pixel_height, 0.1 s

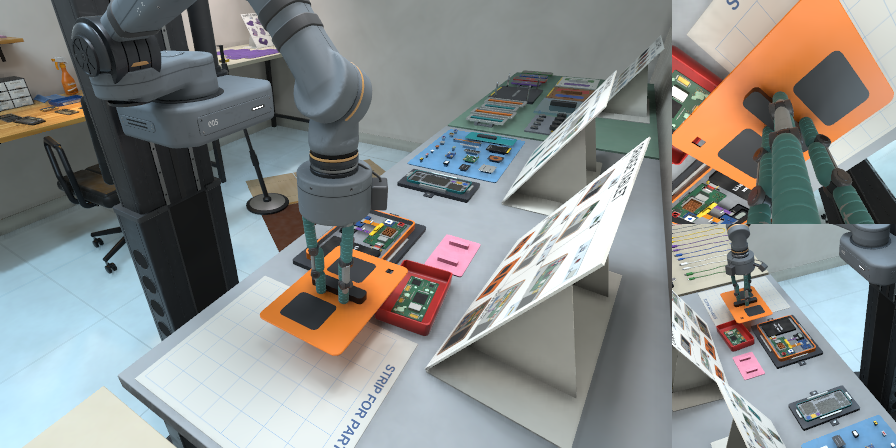R -8 408 483, -1 100 0, -56 -1 -83, 33. Base. Camera 488, -1 52 85, 100 2 0

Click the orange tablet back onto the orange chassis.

R344260082501500500467 B500500500
